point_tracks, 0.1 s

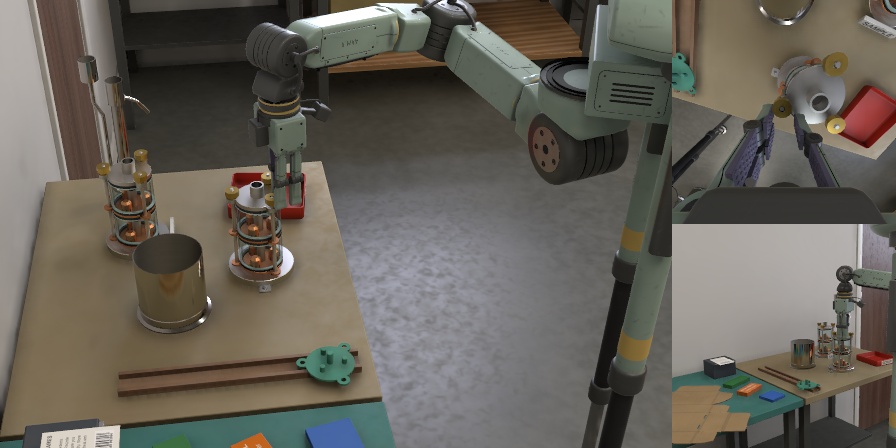R -86 -54 1584, 0 83 56, -47 -50 73, 26. Base. Camera 1026, 0 -82 -57
0: (278.9, 124.3, 1.517)
1: (287.7, 196.5, 1.567)
2: (275.6, 183.2, 1.601)
base: (0.000, 0.000, 0.000)

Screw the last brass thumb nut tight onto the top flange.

0: (263.4, 127.5, 1.508)
1: (272.6, 199.8, 1.560)
2: (261.0, 186.6, 1.593)
